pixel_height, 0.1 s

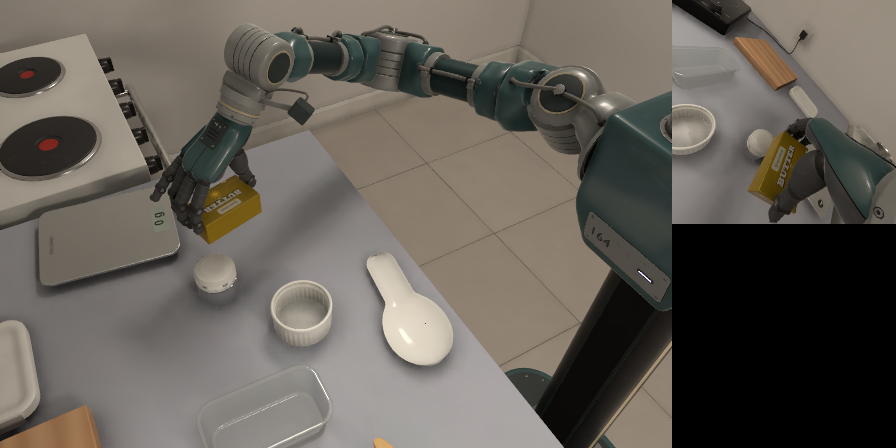R -163 614 607, 1 100 0, -70 0 -71, 96, tips 2 -12 121, 22 101 123, 3 101 124, -16 100 120, -39 123 85. Camera 747, 0 73 68, 100 0 0

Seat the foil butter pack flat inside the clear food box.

R230232133500508501487t500531505i500487502m500491501r501488501l500500500
